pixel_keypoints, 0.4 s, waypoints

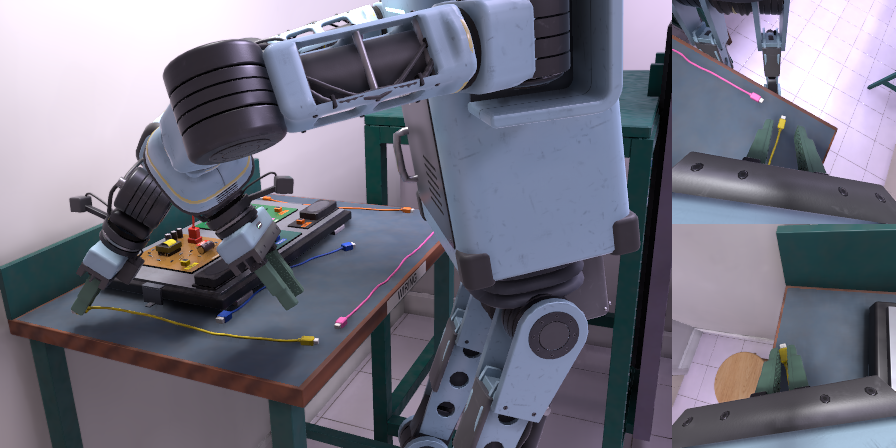R -392 122 1068, -56 77 31, 9 -32 94, 11. L -64 99 976, 57 80 19, -15 33 -93, 30. Base. Camera 1307, -4 -94 -32

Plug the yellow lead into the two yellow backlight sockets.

R275483523260582541269576530 L382545521439641513448617512 B500500500
